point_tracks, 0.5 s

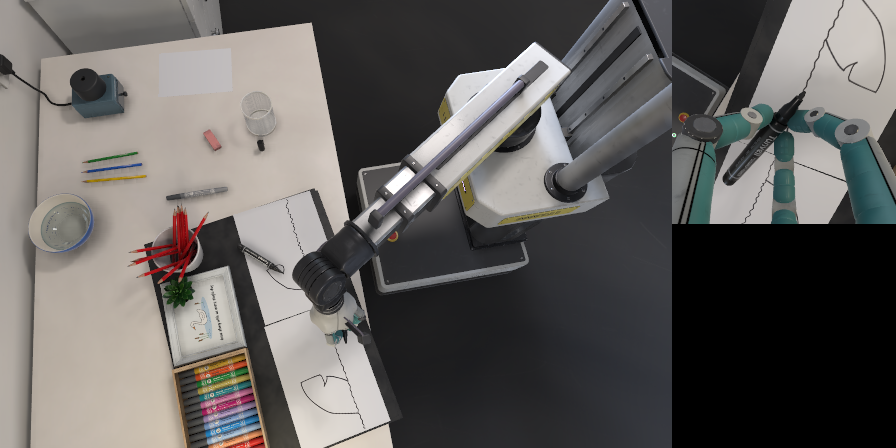R 12 229 933, 17 55 82, -96 28 1, 14, tips 0 -19 147, 9 7 145, -13 8 144. Camera 1804, 1 -29 -96
0: (330.7, 305.9, 0.835)
1: (347.7, 325.3, 0.933)
2: (332.8, 329.6, 0.933)
3: (0.000, -0.019, 0.147)
4: (0.009, 0.007, 0.145)
5: (-0.013, 0.008, 0.144)

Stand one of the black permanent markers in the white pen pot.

0: (299.5, 228.1, 0.867)
1: (311.9, 268.2, 0.944)
2: (302.8, 269.0, 0.945)
3: (0.000, -0.005, 0.140)
4: (0.006, -0.005, 0.141)
5: (-0.014, 0.002, 0.143)
